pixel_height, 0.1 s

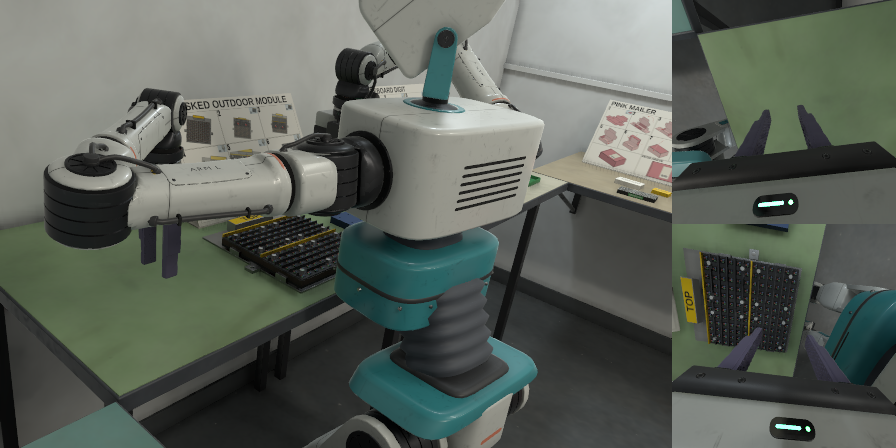R 54 384 1072, 0 100 0, 77 0 -64, 80. L -241 460 860, 0 100 0, -77 0 64, 50. Base. Camera 551, 5 38 92, 99 -13 0

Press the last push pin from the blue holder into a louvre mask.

R336197170500500500500 L158262091500500500500 B500500500
